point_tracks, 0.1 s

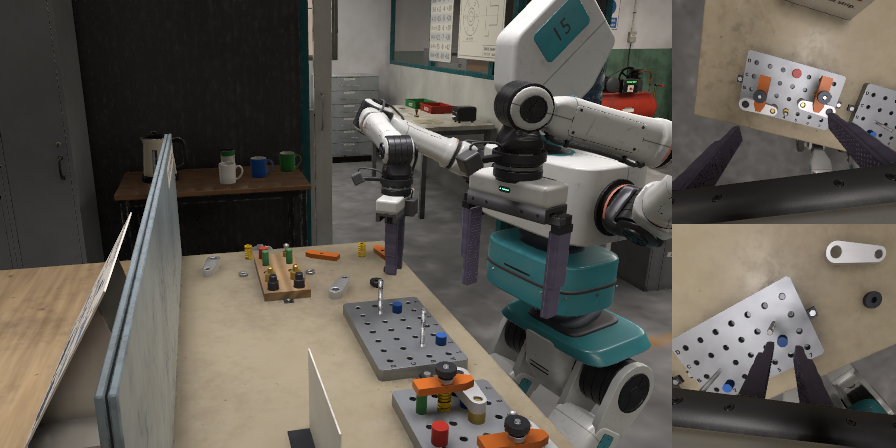R 128 93 1342, 0 96 30, 39 -27 88, 30. L 242 94 860, 0 95 30, -59 -24 77, 128. Base. Camera 1476, 0 -95 -30
0: (394.5, 213.0, 1.306)
1: (389.4, 269.0, 1.320)
2: (396.3, 261.5, 1.364)
10: (513.3, 208.2, 0.824)
11: (466.6, 273.7, 0.917)
12: (551.2, 308.0, 0.803)
base: (0.000, 0.000, 0.000)

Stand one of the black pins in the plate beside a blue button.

0: (375.7, 209.1, 1.330)
1: (369.3, 265.2, 1.337)
2: (380.3, 255.6, 1.394)
10: (513.1, 208.1, 0.824)
11: (466.5, 273.6, 0.917)
12: (551.0, 307.8, 0.803)
